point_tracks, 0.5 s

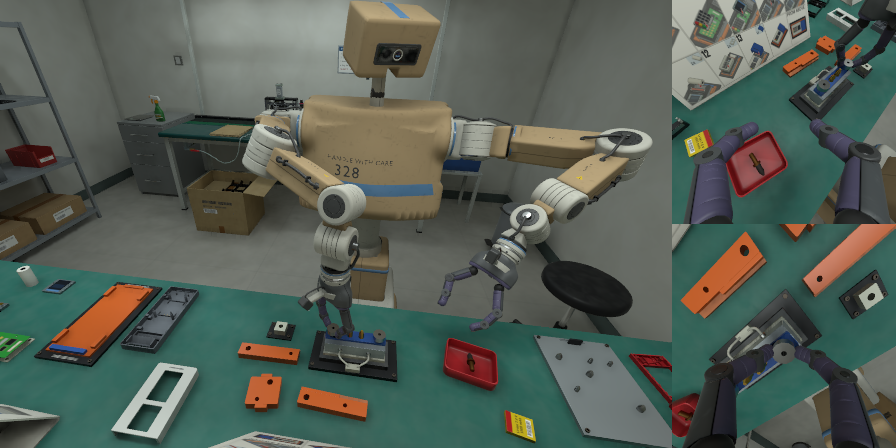R -6 233 689, -3 86 51, -63 -41 65, 21, tips 0 -19 145, 0 18 146. L 259 186 644, -62 78 2, -62 -51 59, 60, tips 0 38 146, 0 -38 147. Base. Camera 641, 3 -86 -51
0: (333.7, 286.3, 0.628)
1: (338.1, 332.2, 0.676)
2: (326.7, 320.8, 0.703)
3: (0.000, -0.019, 0.145)
4: (0.000, 0.018, 0.146)
10: (494.3, 266.6, 0.641)
11: (442.4, 298.7, 0.667)
12: (475.3, 324.6, 0.620)
13: (0.000, 0.038, 0.146)
14: (0.000, -0.038, 0.147)
base: (0.000, 0.000, 0.000)

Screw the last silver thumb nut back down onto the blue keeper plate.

0: (333.5, 286.7, 0.628)
1: (329.3, 330.7, 0.679)
2: (335.0, 322.8, 0.699)
3: (0.000, 0.000, 0.137)
4: (0.000, -0.011, 0.132)
10: (494.2, 266.7, 0.641)
11: (442.3, 298.7, 0.667)
12: (475.2, 324.7, 0.620)
